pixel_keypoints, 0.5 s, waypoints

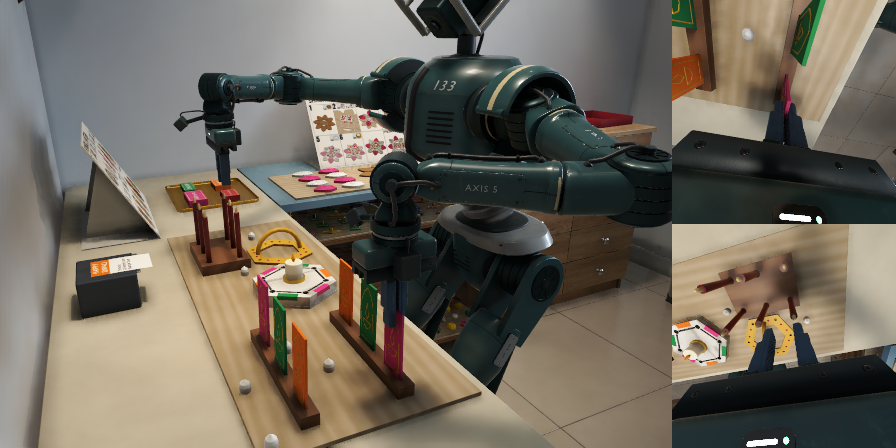R -263 -108 1257, 2 94 34, -41 -31 86, 25. L 84 135 779, 2 94 34, 91 -16 37, 4. Base. Camera 1294, -1 -94 -34

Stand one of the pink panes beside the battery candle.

R383354500 L557503491562616491551621493
